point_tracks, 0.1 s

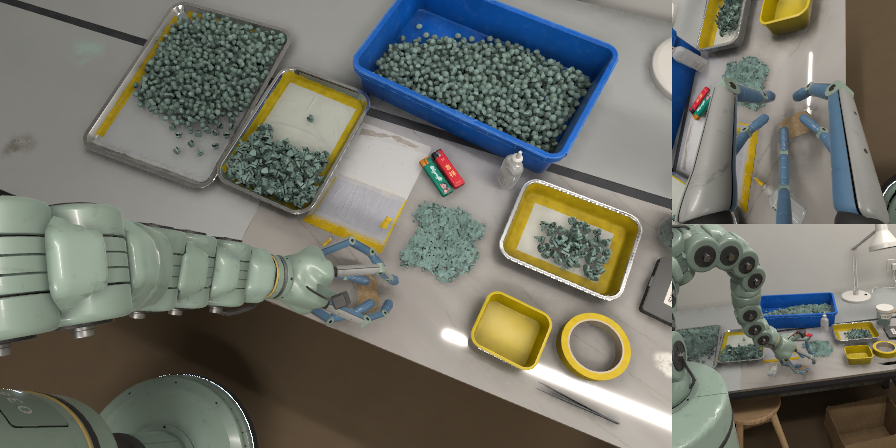R 68 102 795, 73 15 67, -66 39 64, 51, tips 0 -31 191, 30 -10 191, 19 26 192, -19 26 192, -29 -10 192. Camera 808, -8 -37 -92
0: (321.8, 280.6, 0.715)
1: (393.1, 279.0, 0.773)
2: (361.7, 292.5, 0.818)
3: (0.000, -0.031, 0.191)
4: (0.030, -0.010, 0.191)
5: (0.019, 0.026, 0.192)
6: (-0.019, 0.026, 0.192)
7: (-0.029, -0.010, 0.192)

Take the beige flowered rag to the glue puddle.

0: (325.2, 281.5, 0.716)
1: (397.2, 279.3, 0.773)
2: (364.0, 293.5, 0.820)
4: (0.030, -0.009, 0.191)
5: (0.020, 0.027, 0.192)
6: (-0.021, 0.029, 0.193)
7: (-0.030, -0.009, 0.192)
